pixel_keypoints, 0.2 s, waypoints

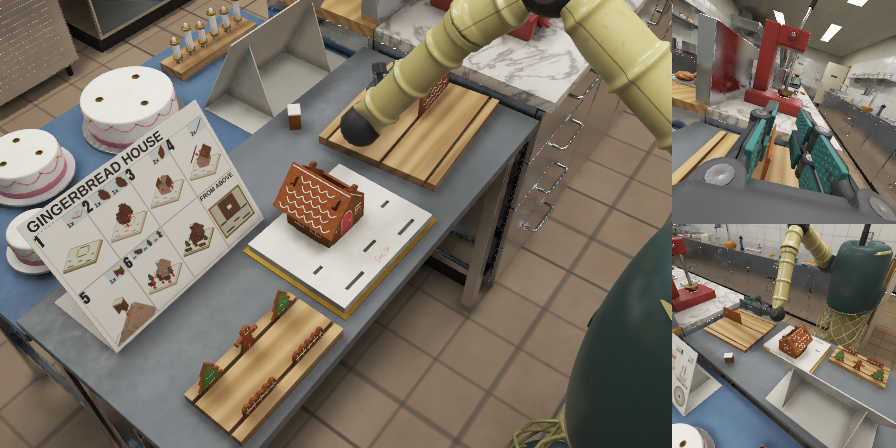R 174 -351 1453, 53 -65 55, 85 40 -35, 26. Camera 1082, -1 -65 -76

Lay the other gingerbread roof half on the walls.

R550339533566292532584302532
